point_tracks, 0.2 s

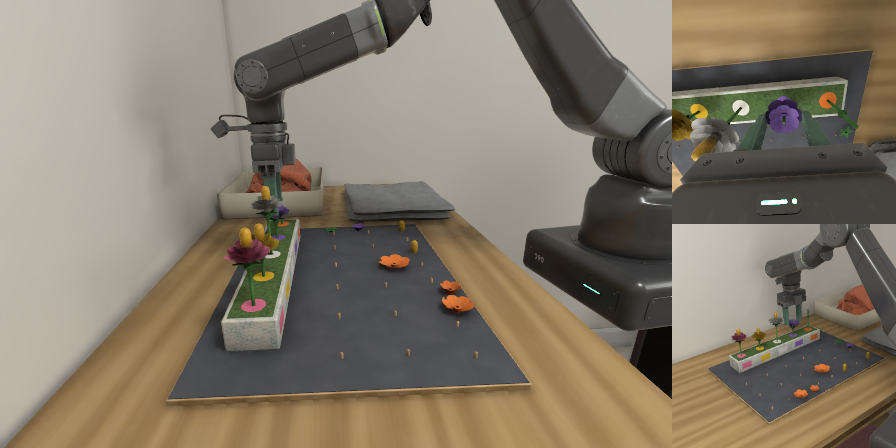R -117 -37 690, 3 94 33, -3 -33 94, 51. Camera 309, -3 -95 -33
0: (267.9, 140.1, 0.650)
1: (271.1, 209.3, 0.656)
2: (276.1, 199.0, 0.723)

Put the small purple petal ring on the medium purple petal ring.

0: (268.2, 132.0, 0.647)
1: (272.0, 200.8, 0.659)
2: (276.2, 192.8, 0.714)
